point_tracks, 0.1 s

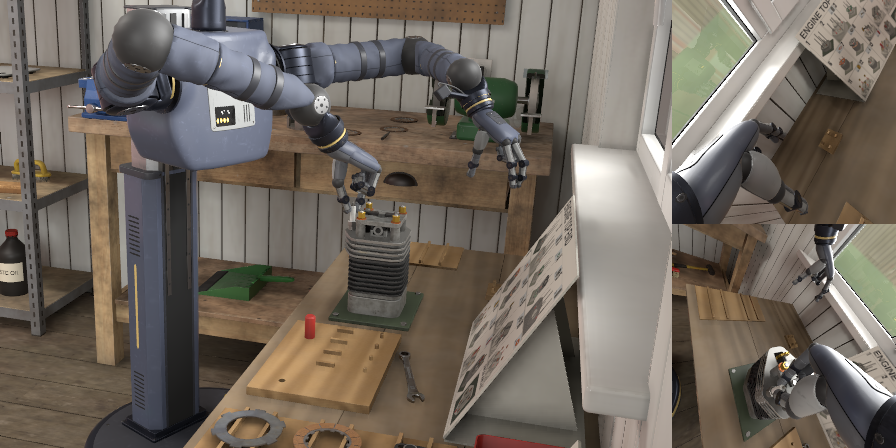R 32 -33 1564, -4 96 29, 89 -10 45, 0, tips 15 36 123, 16 55 126, 7 45 63, -10 42 56, -22 42 51. L 326 -99 1745, -5 96 29, -73 -23 64, 94, tips 15 8 124, 24 -101 125, 6 -101 125, -10 -41 66, -21 -39 60. Base. Camera 608, 4 -96 -29
0: (355.4, 141.6, 1.529)
1: (347.5, 205.5, 1.559)
2: (356.9, 204.5, 1.568)
3: (0.015, 0.036, 0.123)
4: (0.016, 0.055, 0.126)
5: (0.007, 0.045, 0.063)
6: (-0.010, 0.042, 0.056)
7: (-0.022, 0.042, 0.051)
10: (498.1, 118.0, 1.710)
11: (469.2, 170.2, 1.781)
12: (516.1, 180.8, 1.709)
13: (0.015, 0.008, 0.124)
14: (0.024, -0.101, 0.125)
15: (0.006, -0.101, 0.125)
16: (-0.010, -0.041, 0.066)
17: (-0.021, -0.039, 0.060)
base: (0.000, 0.000, 0.000)

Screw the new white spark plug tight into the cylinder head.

0: (354.5, 141.7, 1.527)
1: (346.0, 205.3, 1.560)
2: (356.7, 205.1, 1.565)
3: (0.016, 0.048, 0.120)
4: (0.018, 0.041, 0.120)
6: (-0.011, 0.043, 0.055)
7: (-0.021, 0.041, 0.051)
10: (497.9, 118.1, 1.709)
11: (469.0, 170.2, 1.781)
12: (515.9, 180.9, 1.708)
13: (0.015, 0.007, 0.124)
17: (-0.021, -0.039, 0.059)
